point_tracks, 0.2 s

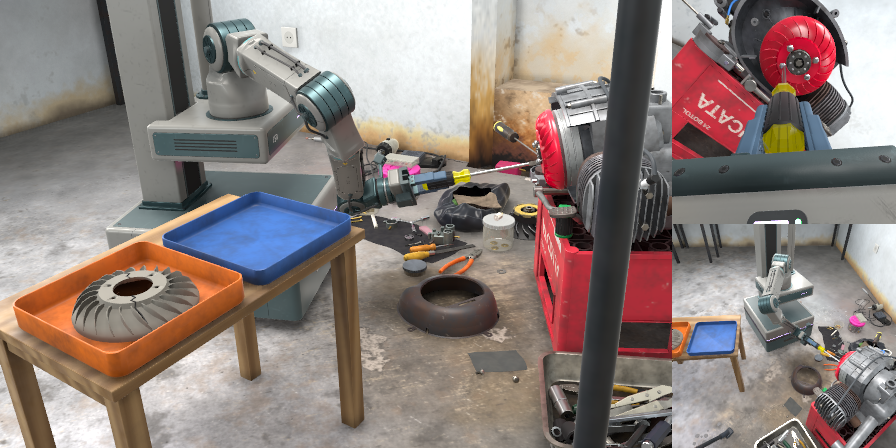R 251 -103 1680, 96 -17 -23, -28 -44 -85, 31. Base. Camera 952, -6 -91 -42
0: (391.9, 188.6, 1.707)
1: (443.2, 184.6, 1.702)
2: (439.9, 174.0, 1.658)
base: (0.000, 0.000, 0.000)

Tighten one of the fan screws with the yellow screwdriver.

0: (392.6, 188.4, 1.708)
1: (443.6, 183.5, 1.700)
2: (441.1, 174.9, 1.665)
